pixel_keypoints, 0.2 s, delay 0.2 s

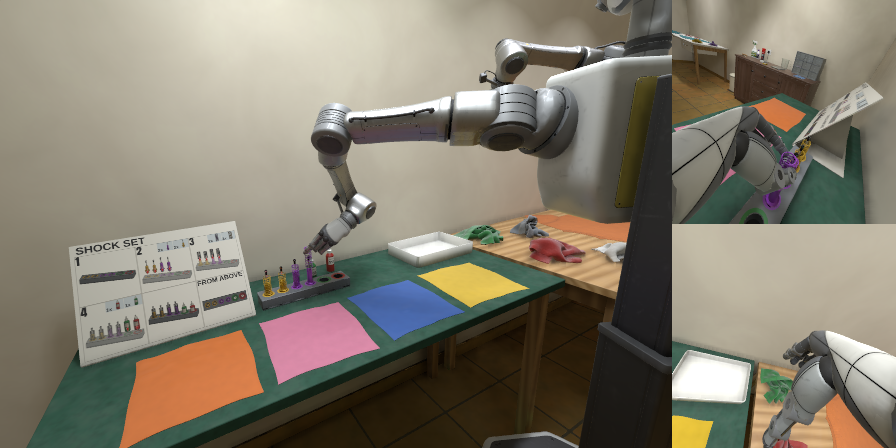R 529 -330 1082, 6 97 25, -6 -25 97, 104, tips 9 -10 133, 25 112 135, 7 113 135, -11 113 131. L -89 84 994, -71 63 33, 23 -23 94, 9, tips 16 -33 134, 17 -68 135, 7 -49 68, -12 -47 60. Base. Camera 482, -6 -97 -25

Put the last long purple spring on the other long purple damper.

R648308500655360500637363500 L498511505474543500472546510t501487496i502512496m500500500r500500500
